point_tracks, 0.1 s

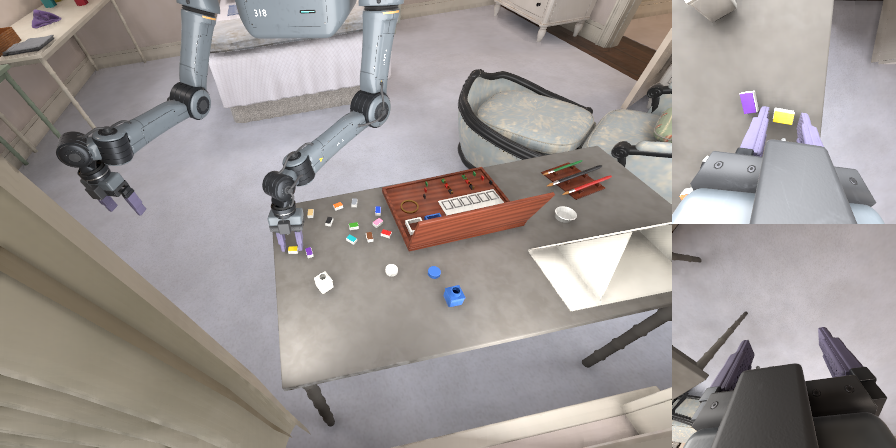R -625 -49 938, 9 65 75, -97 -12 22, 94. L -135 66 966, 8 80 59, -100 5 7, 42. Base. Camera 789, -9 -65 -75
0: (98.4, 175.9, 0.847)
1: (140.8, 208.8, 0.926)
2: (109.1, 204.6, 0.950)
10: (284.1, 212.1, 0.896)
11: (281.0, 244.9, 0.969)
12: (301.1, 244.0, 0.964)
base: (0.000, 0.000, 0.000)

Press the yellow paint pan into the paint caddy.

10: (284.4, 213.1, 0.898)
11: (284.4, 245.5, 0.971)
12: (298.2, 245.0, 0.968)
